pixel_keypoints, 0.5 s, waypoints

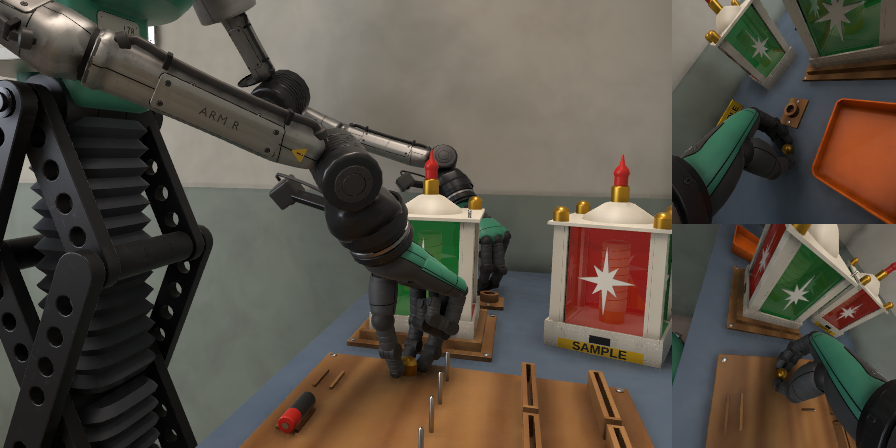R 71 137 547, -1 99 13, 74 -8 67, 14, tips 14 33 124, 23 61 124, 6 63 125, -10 43 56, -22 42 51. L 234 100 903, 0 99 13, -53 -11 84, 14, tips 14 -32 124, 24 -62 125, 6 -61 125, -10 -43 56, -22 -42 51. Base. Camera 1028, 0 -99 -13

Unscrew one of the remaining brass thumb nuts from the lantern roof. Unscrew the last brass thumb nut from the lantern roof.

R567412491547595490581586496t501493500i500505500m500504500r500497506l500498505 L640414476629520484648526468t501506501i500495500m500493501r500502506l501502508 B500500500
